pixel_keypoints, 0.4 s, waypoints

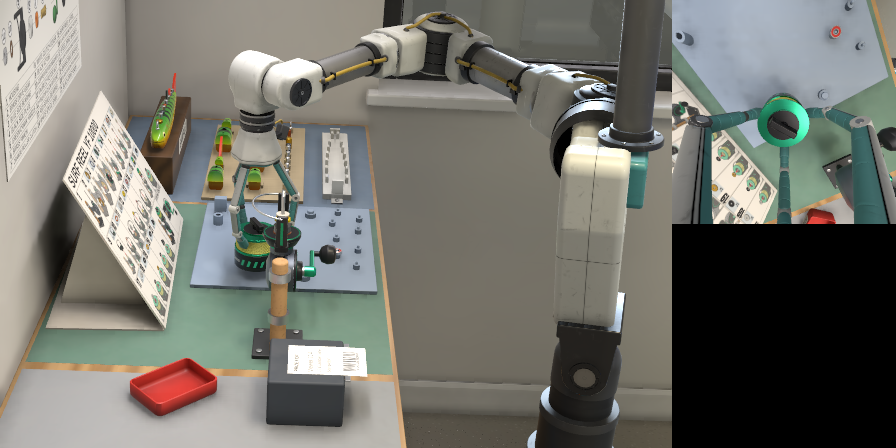R -142 20 1970, -5 90 43, 51 39 -77, 64, tips 0 -42 199, 35 20 199, -29 17 199. Camera 951, 5 -90 -43

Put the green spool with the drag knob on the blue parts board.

R420427501410509498428532505t501519497i482480495m508491498
